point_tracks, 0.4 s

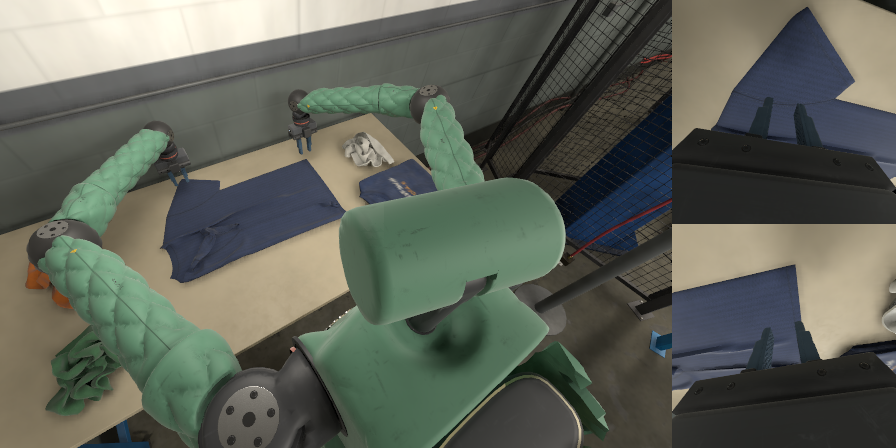R -133 -320 1320, 3 71 71, 83 -42 38, 31. L -588 -165 1164, -5 60 79, 83 -42 37, 31. Base. Camera 1828, 9 -56 -82
0: (300.9, 122.4, 1.235)
1: (298.9, 150.6, 1.310)
2: (309.1, 146.7, 1.329)
10: (167.9, 154.8, 1.069)
11: (186.6, 177.1, 1.174)
12: (173.0, 182.0, 1.155)
base: (0.000, 0.000, 0.000)

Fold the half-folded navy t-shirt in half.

0: (299.5, 127.1, 1.279)
1: (296.9, 153.2, 1.359)
2: (306.7, 149.5, 1.378)
10: (168.1, 159.9, 1.111)
11: (184.4, 178.1, 1.223)
12: (171.3, 182.7, 1.204)
